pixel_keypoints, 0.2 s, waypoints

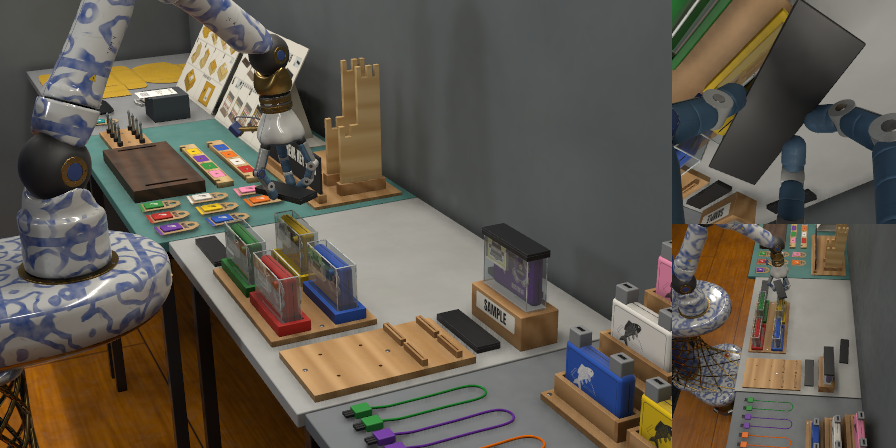R -89 -70 1943, 13 93 33, 75 -31 58, 37, tips 0 -36 146, 13 17 142, -14 17 142. Base. Camera 780, -4 -93 -35

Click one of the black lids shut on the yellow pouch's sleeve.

R448364488448462492469453483t500523492i493487495m507487495 B500500500
